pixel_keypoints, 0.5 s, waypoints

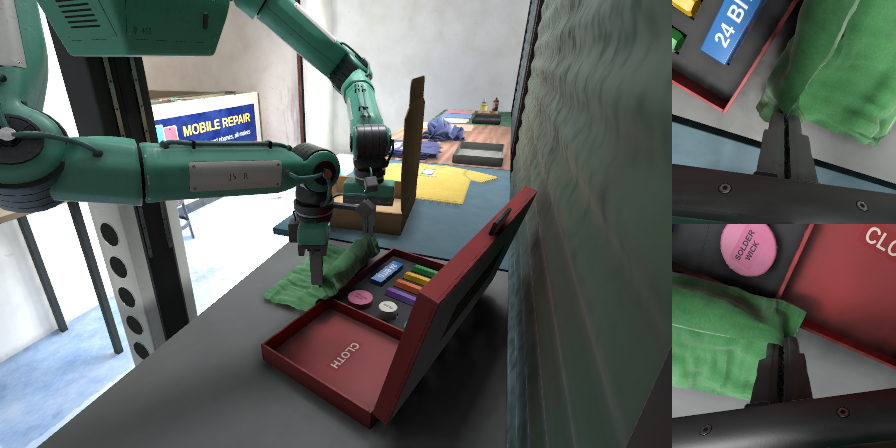R -35 98 694, 2 91 40, -5 40 -91, 2. L 76 16 876, 2 91 41, -97 -8 21, 2. Base. Camera 448, -1 -92 -40

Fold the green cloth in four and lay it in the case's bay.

R438479546444561538443567546 L501430535498501533505501535 B500500500
